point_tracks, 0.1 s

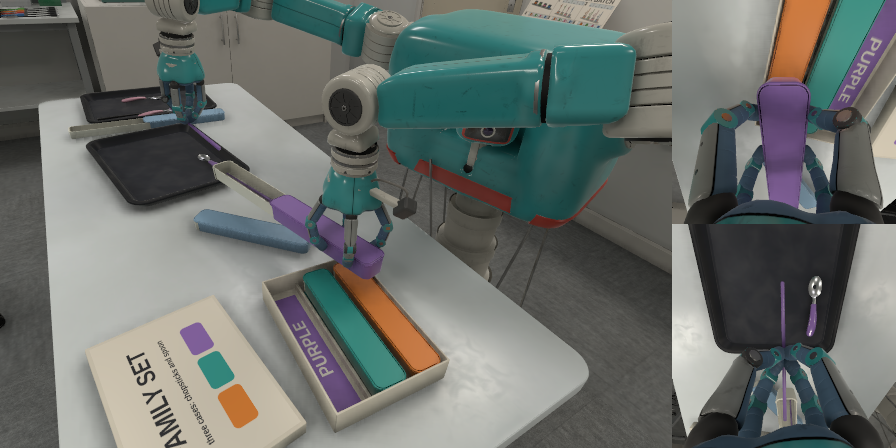R -304 -218 827, -11 79 60, 99 13 2, 1, tips 0 -6 123, 7 0 123, 0 8 123, -8 0 123. L 16 30 596, -5 82 58, -1 58 -82, 56, tips 0 34 122, 35 0 122, 0 -35 123, -35 0 122. Base. Camera 455, 6 -82 -57
0: (177.9, 53.8, 0.754)
1: (179.7, 114.7, 0.827)
2: (190.0, 116.1, 0.827)
3: (0.000, -0.006, 0.123)
4: (0.007, 0.000, 0.123)
5: (0.000, 0.008, 0.123)
6: (-0.008, 0.000, 0.123)
10: (352.5, 170.2, 0.526)
11: (346.7, 260.4, 0.565)
12: (345.9, 228.1, 0.627)
13: (0.000, 0.034, 0.122)
14: (0.035, 0.000, 0.122)
15: (0.000, -0.035, 0.123)
16: (-0.035, 0.000, 0.122)
base: (0.000, 0.000, 0.000)

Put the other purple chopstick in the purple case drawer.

0: (195.5, 58.6, 0.710)
1: (194.7, 121.4, 0.785)
2: (205.2, 123.0, 0.786)
3: (0.000, 0.008, 0.114)
4: (-0.013, 0.000, 0.108)
5: (0.000, -0.013, 0.109)
6: (0.013, 0.000, 0.108)
10: (352.7, 170.1, 0.526)
11: (346.7, 256.8, 0.571)
12: (346.0, 230.8, 0.620)
13: (0.000, 0.009, 0.111)
14: (-0.002, 0.002, 0.104)
15: (0.001, 0.002, 0.105)
16: (0.002, 0.002, 0.103)
